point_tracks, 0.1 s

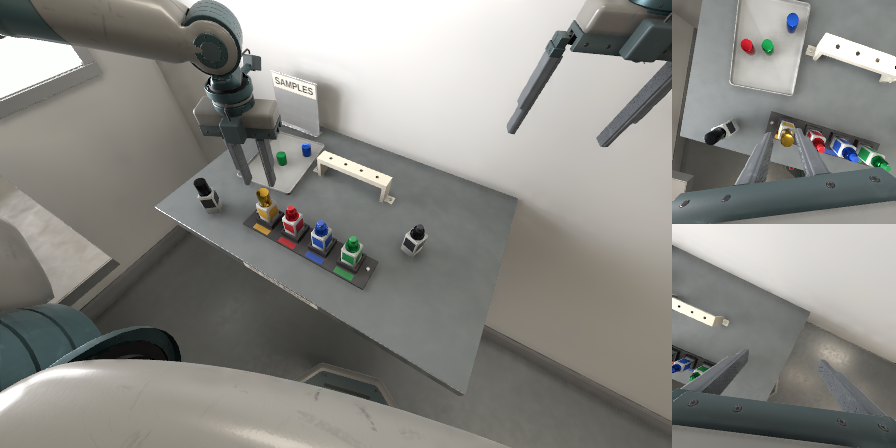R 364 -153 439, 0 58 81, 97 20 -14, 128. L -162 -97 571, 1 58 81, 100 7 -6, 41. Base. Camera 537, 0 -58 -81
0: (622.4, 47.1, 0.341)
1: (510.4, 122.5, 0.450)
2: (609.4, 136.1, 0.428)
10: (242.3, 128.1, 0.473)
11: (272.5, 178.2, 0.569)
12: (244.4, 176.4, 0.572)
base: (0.000, 0.000, 0.000)

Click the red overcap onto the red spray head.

0: (621.7, 47.1, 0.342)
1: (510.0, 122.4, 0.450)
2: (608.9, 135.9, 0.429)
10: (243.3, 112.2, 0.511)
11: (271.8, 160.4, 0.609)
12: (244.7, 161.3, 0.608)
